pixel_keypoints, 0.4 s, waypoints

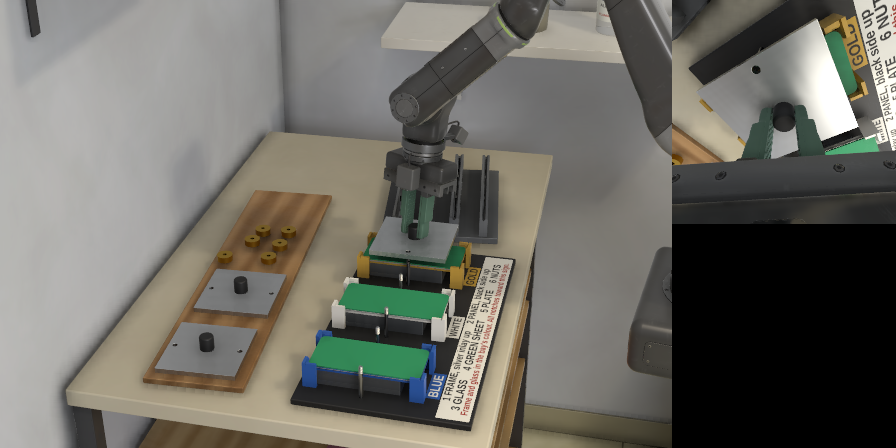R 128 6 1819, -7 93 37, 77 28 -57, 21. Base. Camera 948, -2 -88 -47

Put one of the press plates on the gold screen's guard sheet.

R585412504573513500584518507
